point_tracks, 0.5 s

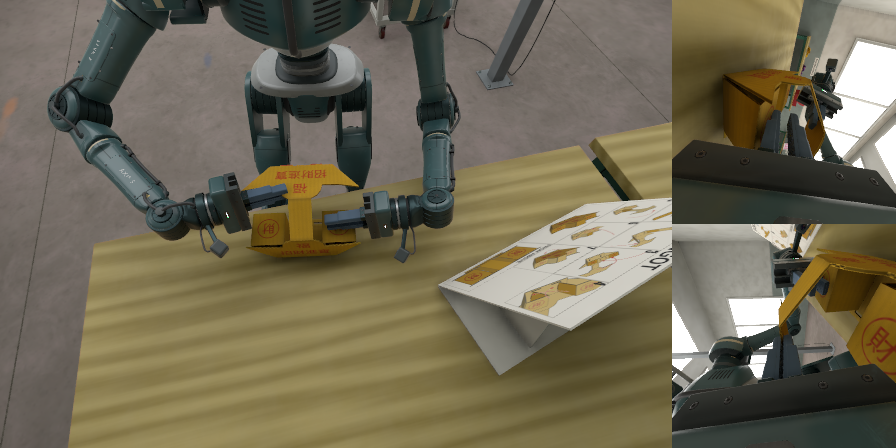R -106 -62 632, 95 -27 18, 3 64 76, 2. L -9 -4 668, -98 13 18, -22 -46 -86, 12. Base. Camera 1469, -2 -46 -89
0: (217.5, 207.0, 0.610)
1: (279.3, 186.8, 0.624)
2: (281.1, 195.0, 0.641)
10: (389.8, 213.4, 0.646)
11: (329.0, 217.4, 0.654)
12: (332.5, 224.5, 0.681)
base: (0.000, 0.000, 0.000)

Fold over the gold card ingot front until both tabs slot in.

0: (219.4, 201.6, 0.623)
1: (281.9, 191.1, 0.654)
2: (282.8, 202.7, 0.658)
10: (389.3, 213.9, 0.649)
11: (328.7, 217.8, 0.658)
12: (332.5, 225.1, 0.686)
